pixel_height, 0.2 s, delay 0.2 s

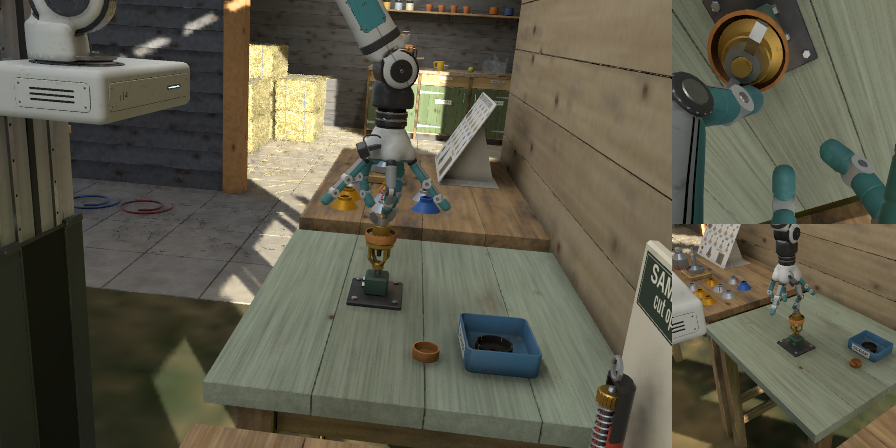R 109 318 1168, -1 100 0, -7 0 100, 55, tips 0 -36 146, 113 -37 129, 21 29 146, -21 28 146, -111 -36 131. Base. Camera 483, 2 30 95, 100 -6 0

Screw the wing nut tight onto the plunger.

R380210163501499499499t500501500i500500500m500500500r500500500l497499497 B500500500
